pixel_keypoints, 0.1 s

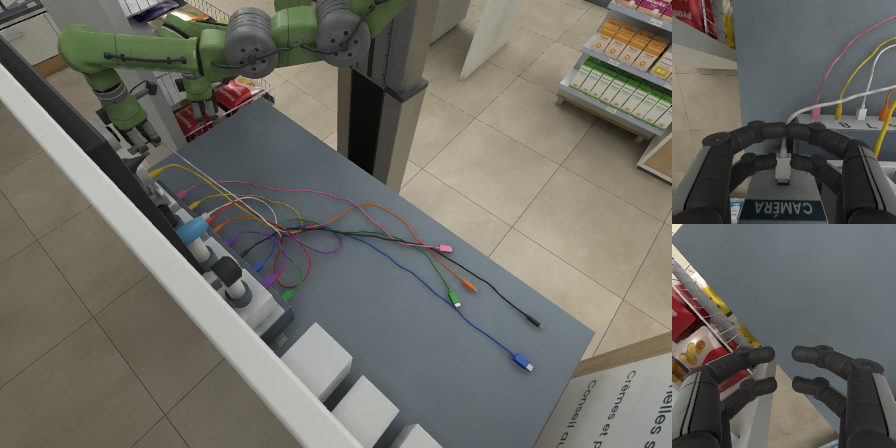R -374 -317 1069, -1 52 86, 20 84 -51, 15, tips 19 -16 130, 18 16 130, -18 16 131, -18 -16 131. L -466 -191 882, 0 52 85, 74 57 -35, 0, tips 18 8 131, 18 -4 131, -18 -14 130, -18 14 130. Base. Camera 821, 1 -52 -85

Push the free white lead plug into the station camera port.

R361288500374335498374344502t500500500i500500500m500500500r500499500 L284325496311386497306380497t500481485i500528475m500529479r500471479 B500500500
